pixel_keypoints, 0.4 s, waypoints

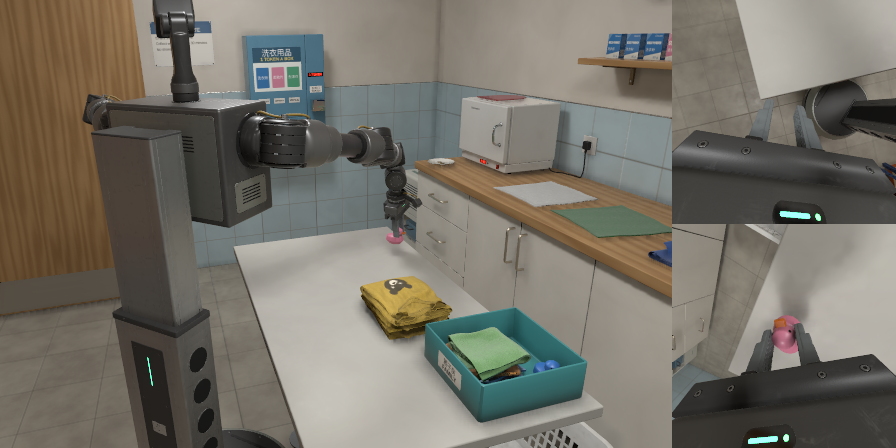R 220 26 1848, 11 87 47, -49 46 -74, 30. L -411 -68 1847, 49 83 26, -13 37 -92, 30. Base. Camera 1533, -2 -94 -34

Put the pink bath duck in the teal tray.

R566441448572485447566493451 L364426500 B500500500
